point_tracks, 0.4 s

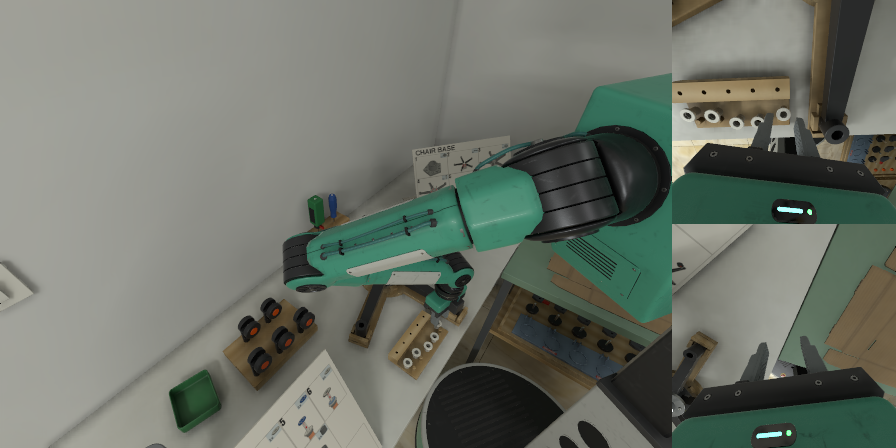R 632 -46 1058, 6 76 65, 98 7 -17, 47. L 295 265 886, 5 76 65, 81 -42 42, 31. Base. Camera 852, -5 -76 -65
0: (533.5, 179.5, 0.980)
1: (510.2, 209.0, 1.064)
2: (531.6, 210.2, 1.052)
10: (446.2, 290.0, 0.808)
11: (444.7, 311.3, 0.897)
12: (432.7, 321.1, 0.875)
base: (0.000, 0.000, 0.000)

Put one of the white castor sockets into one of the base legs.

0: (533.4, 179.5, 0.980)
1: (510.2, 209.0, 1.064)
2: (531.6, 210.2, 1.052)
10: (445.3, 291.6, 0.813)
11: (443.9, 312.7, 0.902)
12: (431.9, 322.4, 0.880)
